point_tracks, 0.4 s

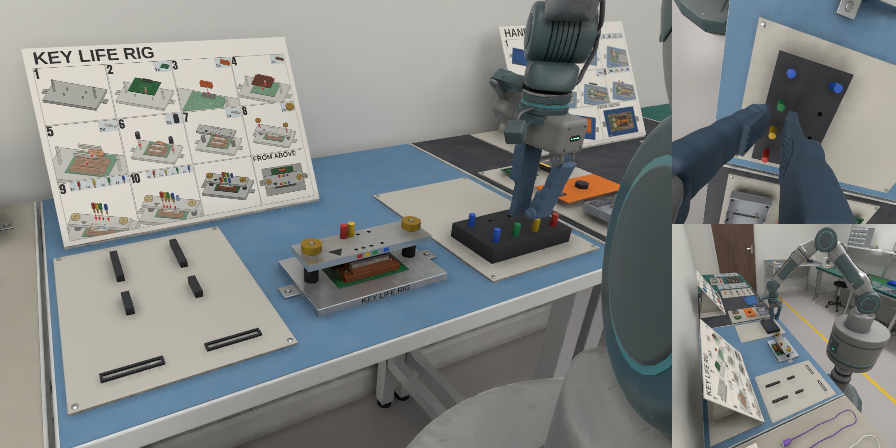R 281 -25 791, -3 89 46, -46 -41 78, 17. Base. Camera 396, 2 -89 -45
0: (538.2, 128.3, 0.737)
1: (531.5, 211.0, 0.777)
2: (513.0, 201.3, 0.806)
base: (0.000, 0.000, 0.000)

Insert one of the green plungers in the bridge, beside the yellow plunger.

0: (537.3, 128.8, 0.736)
1: (530.6, 211.5, 0.776)
2: (512.1, 201.8, 0.805)
